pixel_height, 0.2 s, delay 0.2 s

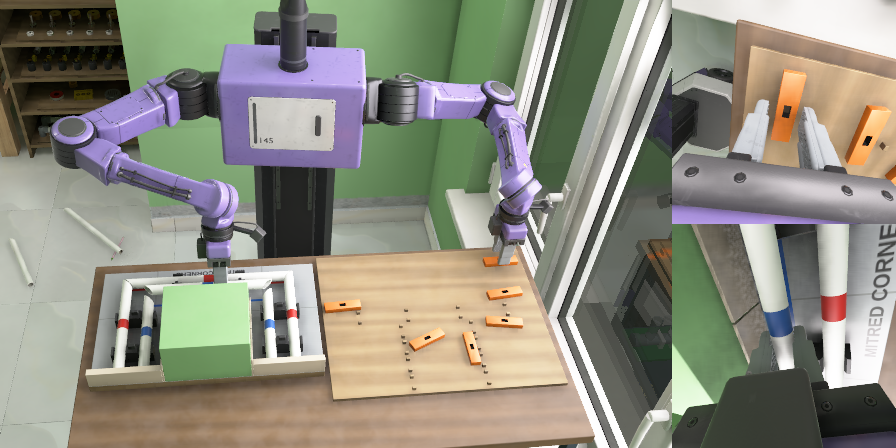R -200 1280 1132, 3 95 -31, -11 31 94, 21. L 454 1310 1287, 0 100 0, 14 0 -99, 33. Base. Camera 1349, 3 69 72, 100 -4 0

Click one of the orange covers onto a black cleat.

R221293049500500500479 L500258023499500500500 B500500500
